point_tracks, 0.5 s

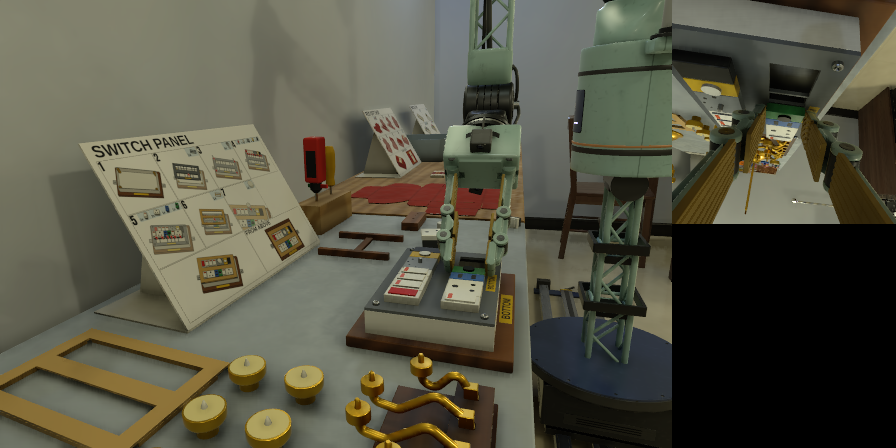R 196 44 647, -27 79 -56, 93 6 -37, 44. Base. Camera 304, -5 -96 -26
0: (476.8, 191.9, 0.714)
1: (447.0, 251.7, 0.659)
2: (492.4, 255.4, 0.635)
base: (0.000, 0.000, 0.000)

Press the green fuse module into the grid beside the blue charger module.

0: (476.8, 189.7, 0.711)
1: (442.0, 250.5, 0.662)
2: (498.0, 254.9, 0.633)
